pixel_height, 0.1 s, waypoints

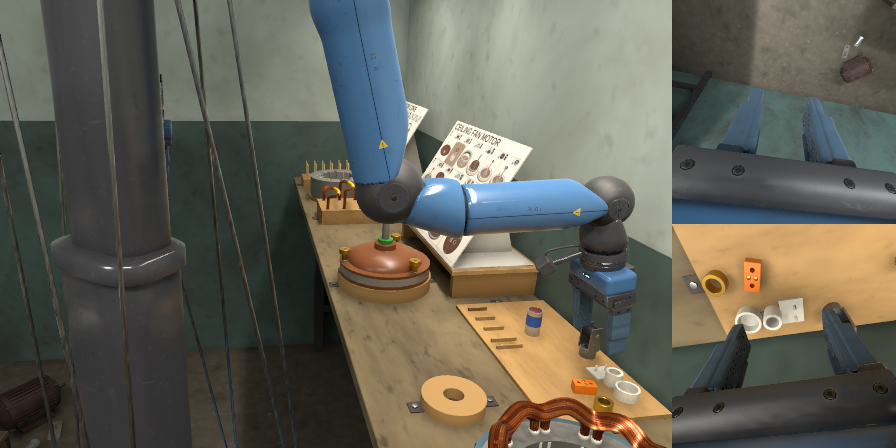R 432 426 750, 15 99 4, -19 -1 98, 72. L -442 298 1288, -5 97 25, -98 0 -19, 40. Base. Camera 515, 1 32 95, 100 -2 0

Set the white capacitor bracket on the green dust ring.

R627360059499505501500 L154168217500501500500 B500499500
